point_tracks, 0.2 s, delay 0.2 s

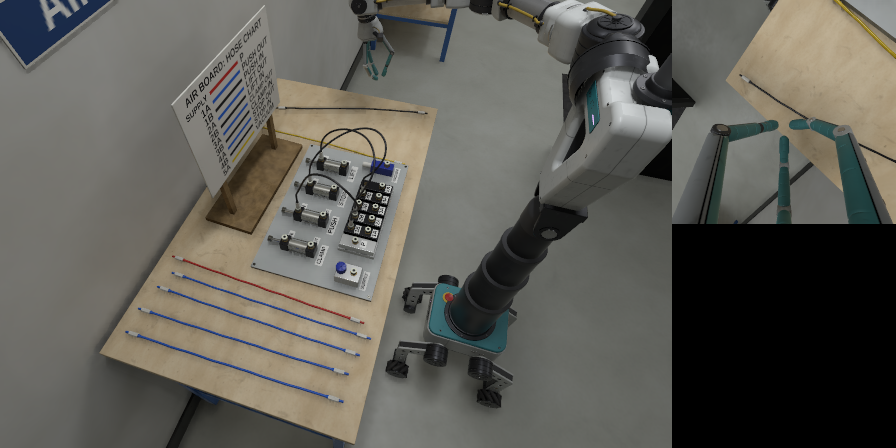R 154 -541 1382, 26 58 77, -96 6 28, 19, tips 0 -16 199, 14 8 200, -14 8 199. Base. Camera 1841, -1 -56 -83
0: (371.2, 42.0, 1.289)
1: (382.9, 72.4, 1.376)
2: (372.1, 74.2, 1.387)
3: (0.000, -0.016, 0.199)
4: (0.014, 0.008, 0.200)
5: (-0.014, 0.008, 0.199)
base: (0.000, 0.000, 0.000)

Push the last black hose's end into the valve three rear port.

0: (371.9, 47.8, 1.320)
1: (384.5, 77.1, 1.404)
2: (374.0, 78.6, 1.418)
5: (-0.014, 0.008, 0.200)
